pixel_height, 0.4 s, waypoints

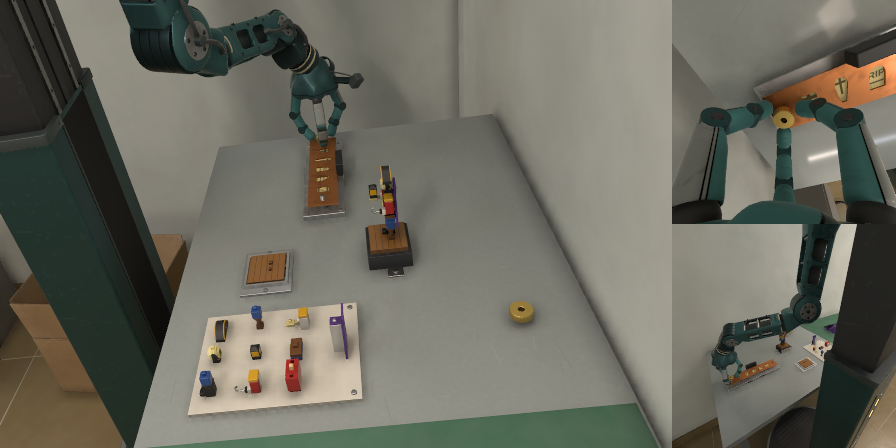R -103 579 1125, 0 100 0, -79 0 -61, 29, tips 0 -23 152, 20 12 152, -20 12 153. Base. Camera 622, -7 58 81, 99 12 0

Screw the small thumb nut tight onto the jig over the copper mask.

R321133043500494500499t500501500i499499500m502499500 B500500500
